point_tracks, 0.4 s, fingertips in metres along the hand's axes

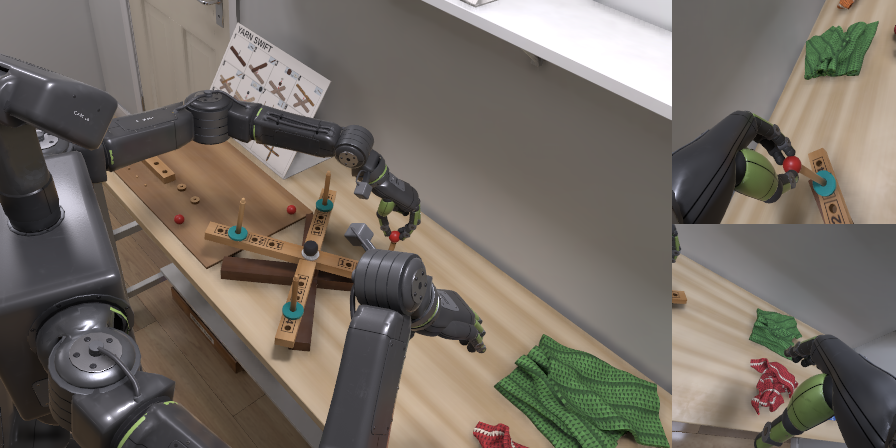R 126 169 808, -9 73 67, 89 -24 39, 96, tips 15 -12 123, 21 106 124, 4 106 125, -13 107 122, -28 104 102. L 126 16 1221, -6 75 66, -100 -6 -2, 14, tips 15 -31 124, 24 -61 125, 6 -59 125, -11 -43 56, -22 -42 51. Base. Camera 1023, 9 -73 -67
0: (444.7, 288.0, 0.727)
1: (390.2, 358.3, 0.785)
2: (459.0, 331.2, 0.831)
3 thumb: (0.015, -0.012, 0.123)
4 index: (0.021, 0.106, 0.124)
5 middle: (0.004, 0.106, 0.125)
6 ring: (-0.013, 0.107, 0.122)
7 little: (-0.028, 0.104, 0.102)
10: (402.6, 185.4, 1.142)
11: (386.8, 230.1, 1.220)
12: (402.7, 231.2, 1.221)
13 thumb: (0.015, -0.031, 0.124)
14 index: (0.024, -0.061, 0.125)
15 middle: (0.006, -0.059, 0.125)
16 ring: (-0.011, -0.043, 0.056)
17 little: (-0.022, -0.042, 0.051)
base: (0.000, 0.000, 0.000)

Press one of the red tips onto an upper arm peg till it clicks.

0: (444.9, 287.9, 0.727)
1: (390.4, 358.4, 0.785)
2: (459.1, 331.3, 0.831)
10: (401.2, 190.4, 1.150)
11: (388.2, 234.6, 1.229)
12: (397.9, 235.2, 1.229)
13 thumb: (0.018, -0.050, 0.118)
14 index: (0.022, -0.048, 0.120)
15 middle: (0.006, -0.053, 0.122)
16 ring: (-0.011, -0.044, 0.055)
